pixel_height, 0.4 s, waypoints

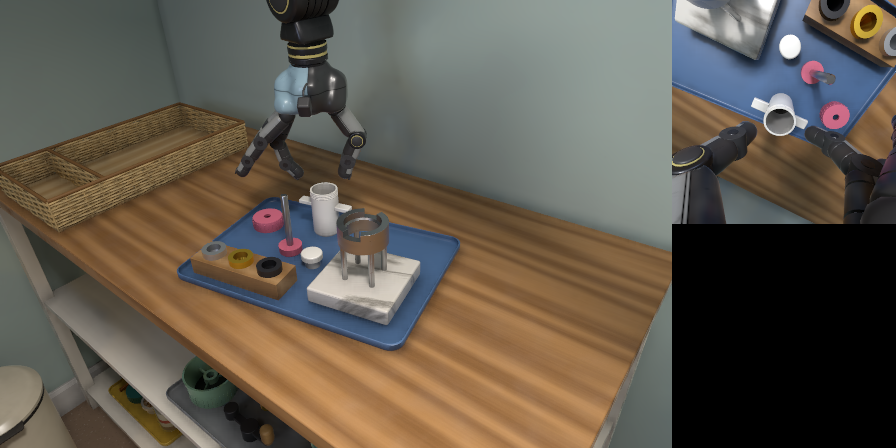R -54 372 785, 0 100 1, -99 0 11, 58, tips 0 -45 176, 30 122 158, 0 36 177, -30 122 158. Base. Camera 504, -3 53 85, 100 6 0

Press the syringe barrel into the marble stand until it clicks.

R319169126500500500505t500500500i500502498m500506501r500502498 B500500500
